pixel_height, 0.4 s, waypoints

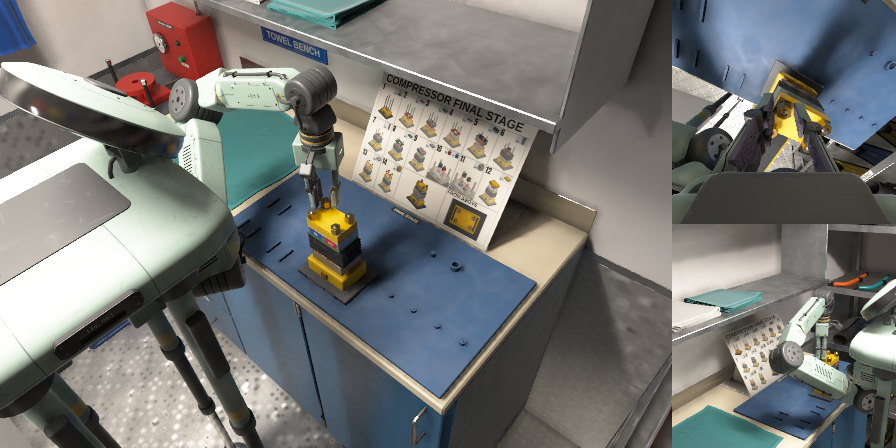R -82 698 790, 0 100 0, 96 0 -27, 26. Base. Camera 912, -6 70 71, 100 9 0

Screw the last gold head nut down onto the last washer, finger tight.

R324196214500501500483 B500500500
